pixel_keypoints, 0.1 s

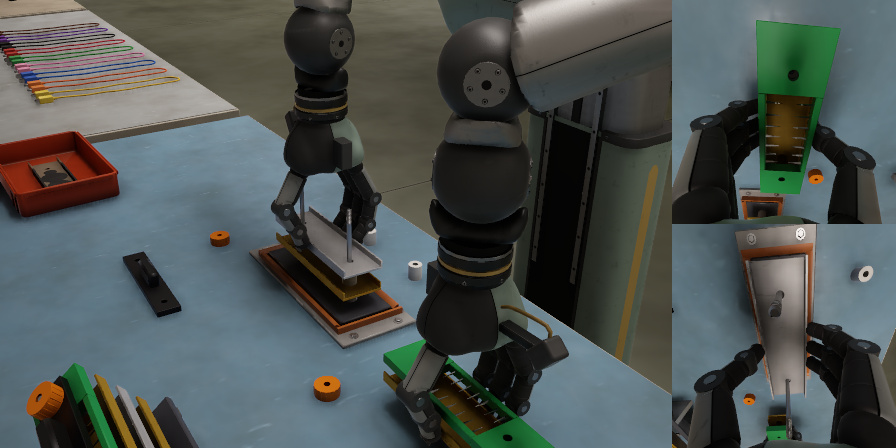R -14 8 902, 2 90 44, 87 -23 43, 47, tips 0 -31 145, 23 33 147, 0 33 147, -23 33 146. L 113 170 666, 1 90 44, -87 23 -44, 46, tips 0 34 145, 23 -30 146, 0 -30 146, -23 -30 147. Base. Camera 488, -1 -90 -45

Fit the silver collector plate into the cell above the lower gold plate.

R485376504469521507506507500t500514497i500492499m500492499r500492499 L633610500601793505646764495t500476494i500513497m500513497r500513497 B500500500
